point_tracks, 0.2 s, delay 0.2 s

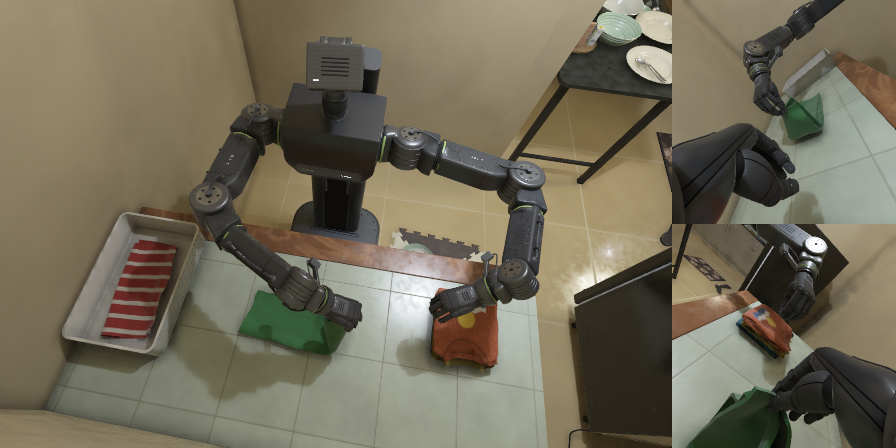R 34 223 904, 10 49 87, 96 16 -21, 0, tips 15 35 106, 19 45 106, 4 44 107, -11 38 103, -23 39 92. L 251 203 912, -28 50 82, 93 -7 35, 6, tips 12 -30 104, 18 -48 105, 3 -49 105, -11 -49 102, -23 -51 92. Base. Camera 1909, 2 -46 -89
0: (345.0, 298.7, 0.800)
1: (344.9, 313.0, 0.907)
2: (352.8, 314.7, 0.902)
3: (0.015, 0.035, 0.106)
4: (0.019, 0.045, 0.106)
5: (0.004, 0.044, 0.107)
6: (-0.011, 0.038, 0.103)
7: (-0.023, 0.039, 0.092)
10: (463.8, 288.0, 0.814)
11: (440.8, 304.4, 0.917)
12: (432.1, 305.9, 0.908)
13: (0.012, -0.030, 0.104)
14: (0.018, -0.048, 0.105)
15: (0.003, -0.049, 0.105)
16: (-0.011, -0.049, 0.102)
17: (-0.023, -0.051, 0.092)
base: (0.000, 0.000, 0.000)

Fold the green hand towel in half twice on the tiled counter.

0: (361.3, 307.0, 0.825)
1: (358.6, 319.7, 0.932)
2: (366.4, 321.5, 0.928)
3: (0.016, 0.063, 0.094)
4: (0.016, 0.028, 0.099)
5: (0.004, 0.034, 0.102)
7: (-0.023, 0.040, 0.092)
10: (463.8, 288.1, 0.814)
11: (440.9, 304.4, 0.917)
12: (432.2, 306.0, 0.908)
13: (0.012, -0.030, 0.105)
15: (0.003, -0.048, 0.105)
